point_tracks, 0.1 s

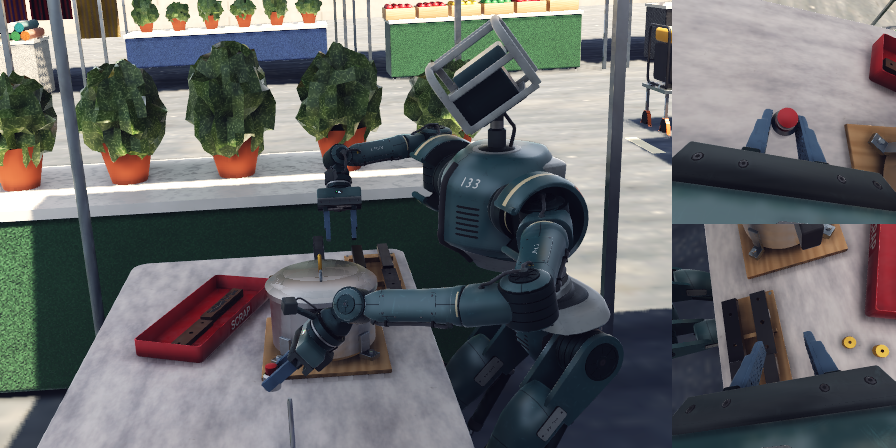R 13 28 2146, 5 95 -30, -100 5 0, 52. L -115 276 1537, -71 65 28, 9 -30 95, 31. Base. Camera 793, -5 -95 -30
0: (337.8, 189.3, 2.182)
1: (354.6, 233.6, 2.147)
2: (325.8, 235.0, 2.146)
10: (317.8, 336.0, 1.504)
11: (273.2, 370.5, 1.561)
12: (268.6, 384.0, 1.513)
base: (0.000, 0.000, 0.000)

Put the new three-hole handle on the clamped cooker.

0: (351.3, 187.3, 2.208)
1: (369.8, 230.7, 2.174)
2: (341.4, 232.8, 2.170)
10: (317.9, 335.8, 1.504)
11: (271.9, 374.3, 1.546)
12: (270.1, 379.6, 1.527)
